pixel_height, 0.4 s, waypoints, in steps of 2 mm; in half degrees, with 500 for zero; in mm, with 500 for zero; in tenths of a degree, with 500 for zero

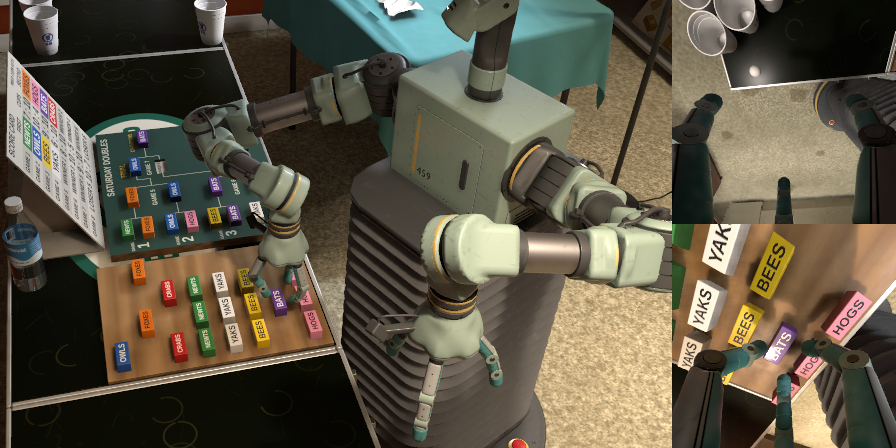R -49 1171 1240, -1 100 0, 96 1 26, 45, tips 0 -30 147, 27 16 147, -27 15 146. L 174 885 763, 0 100 0, -65 0 76, 142, tips 0 82 147, 71 -41 147, -71 -41 147. Base. Camera 1928, 3 63 78, 100 -5 0

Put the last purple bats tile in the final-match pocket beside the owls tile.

R281289377500500500501t500500499i500500500m500500500 L435383522500500500500 B500500500
